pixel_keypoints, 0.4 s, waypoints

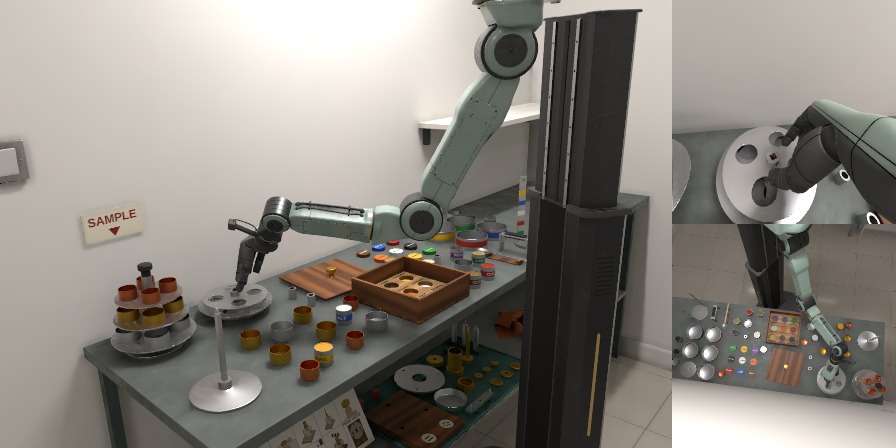R -259 152 1511, -33 93 19, -21 -26 94, 27, tips 19 24 149, 20 88 150, 8 52 89, -13 48 80. Camera 657, -4 -96 -28

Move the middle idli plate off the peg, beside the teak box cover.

R417526503404590506403582501t500500500i499500500m500500500r500500500
